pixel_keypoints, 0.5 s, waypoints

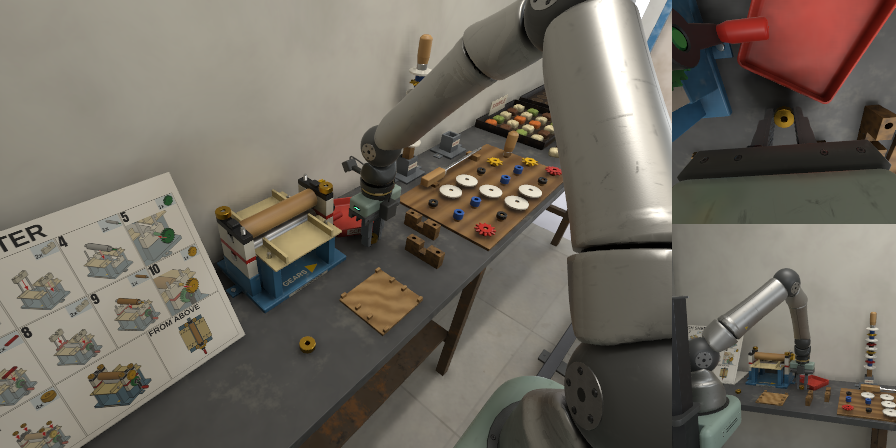R 80 29 847, -2 78 62, 72 -42 55, 25. Base. Camera 569, 2 -78 -62

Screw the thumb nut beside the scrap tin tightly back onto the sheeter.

R537361393529447410535441396 B500500500
